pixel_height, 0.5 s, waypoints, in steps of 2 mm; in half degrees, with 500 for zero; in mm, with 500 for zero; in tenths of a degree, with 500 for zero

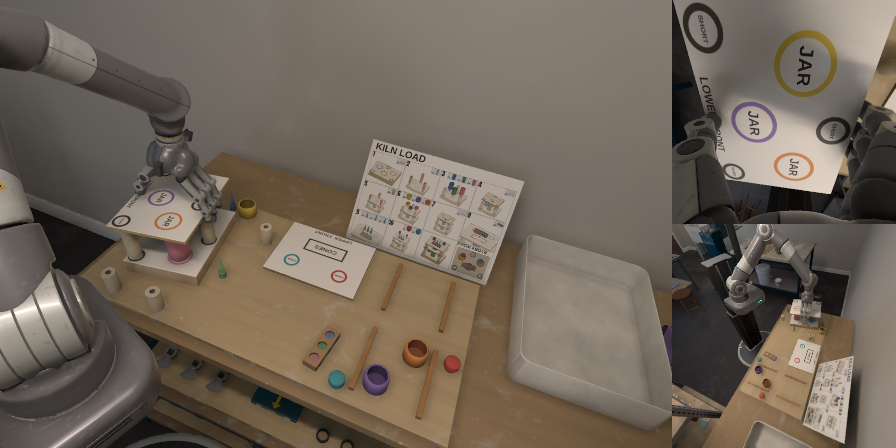R -349 712 838, -9 100 2, 97 10 -22, 152, tips 0 -97 172, 30 97 172, 0 98 172, -30 98 172. Base. Camera 1711, 5 67 74, 100 -8 0

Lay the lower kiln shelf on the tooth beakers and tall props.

R175198501500500499489t500512507i500495505m500495505r500494505 B500500500
